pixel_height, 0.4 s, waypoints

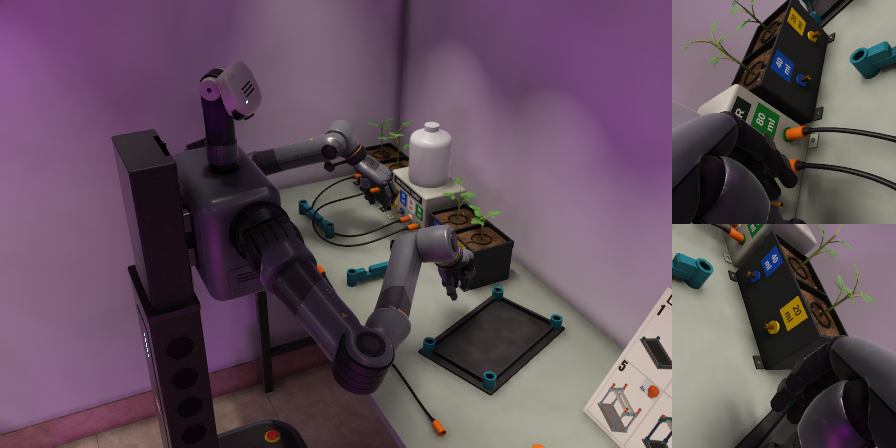R 267 961 1327, 20 98 -1, 41 -7 91, 27, tips 17 25 123, 25 68 124, 6 68 124, -13 40 67. L 111 962 1750, 13 98 15, -90 5 43, 27, tips 17 -25 124, 25 -68 124, 6 -69 124, -13 -40 67. Base. Camera 1060, -1 51 86, 100 1 0

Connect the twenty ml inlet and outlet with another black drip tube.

R482324102505542509500t500499500i500500500m500500500r500500500 L386211102490460503500t500500500i500500500m500500501r500500499
